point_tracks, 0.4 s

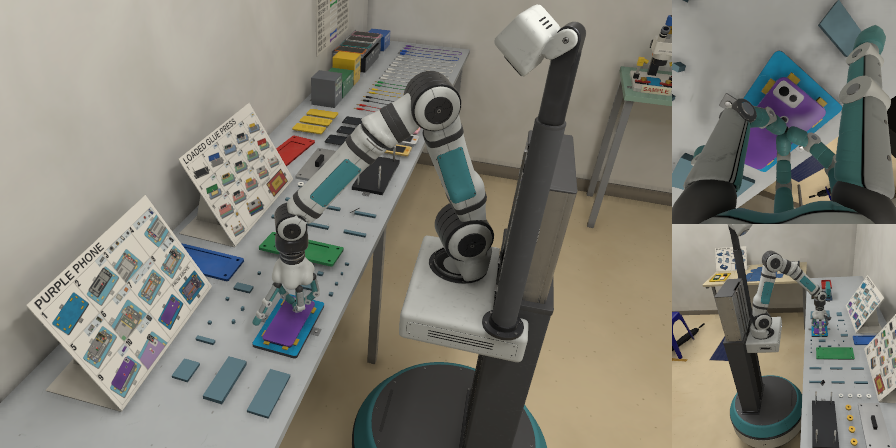R -103 202 1456, 0 82 57, 83 32 -46, 5, tips 0 -10 132, 104 -34 137, 7 9 133, -7 9 133, -106 -34 135. Base. Camera 1033, 1 -82 -57
0: (292.0, 266.1, 1.387)
1: (289.9, 301.6, 1.462)
2: (298.0, 305.5, 1.450)
3: (0.000, -0.010, 0.132)
4: (0.104, -0.034, 0.137)
5: (0.007, 0.009, 0.133)
6: (-0.007, 0.009, 0.133)
7: (-0.106, -0.034, 0.135)
base: (0.000, 0.000, 0.000)

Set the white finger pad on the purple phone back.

0: (292.1, 270.5, 1.395)
1: (290.5, 305.9, 1.469)
2: (297.3, 309.2, 1.459)
3: (0.000, -0.009, 0.131)
4: (0.108, -0.035, 0.133)
5: (0.005, 0.008, 0.132)
6: (-0.005, 0.008, 0.132)
7: (-0.106, -0.034, 0.136)
